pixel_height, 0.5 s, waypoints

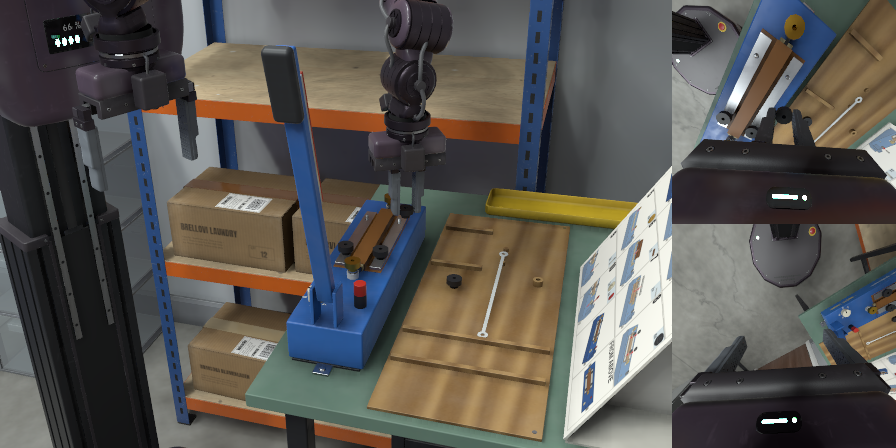R -232 352 843, 0 100 0, 72 0 69, 110. L 93 555 1126, -1 100 0, 98 1 18, 23. Base. Camera 676, -1 46 89, 100 3 0

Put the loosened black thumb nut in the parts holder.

R145162325500500500500 L432225103499629500490 B500500500
